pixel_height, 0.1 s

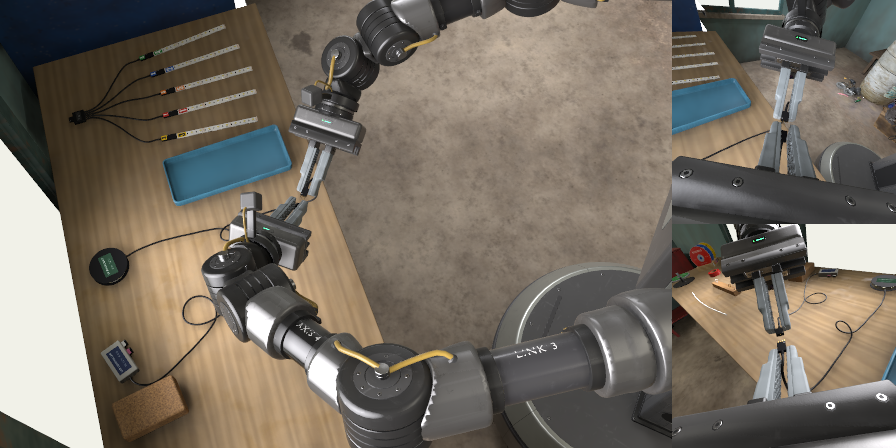R -99 1057 605, -35 44 -83, -92 1 39, 9. L -117 1042 560, 33 49 80, 92 0 -38, 9. Camera 1145, -5 89 45, 100 5 0

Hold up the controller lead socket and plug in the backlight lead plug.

R308187088500500500491 L295206103500500500491
